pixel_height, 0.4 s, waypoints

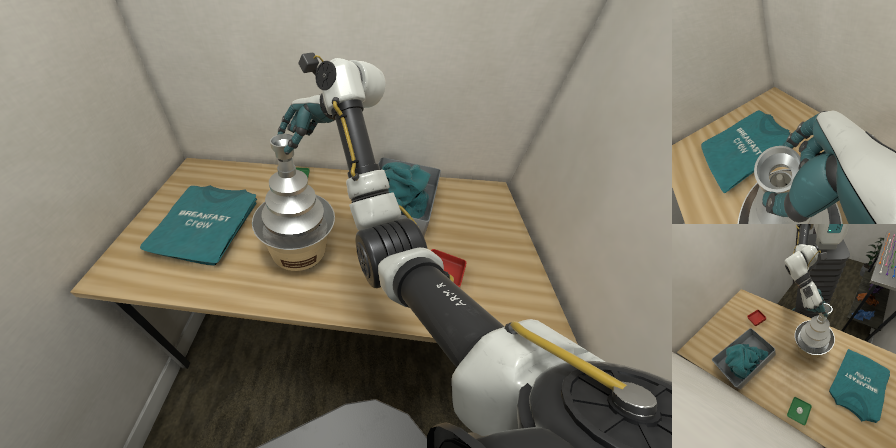R -119 349 604, -59 76 -25, -38 1 93, 33, tips 14 14 125, 15 80 126, 6 45 63, -10 43 56, -22 42 51. Base. Head -23 46. Camera 750, 0 72 69, 100 0 0

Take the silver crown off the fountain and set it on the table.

R288138430500500500485t501514498i501486499m500500500r500500500l500500500 B500500500 E500500
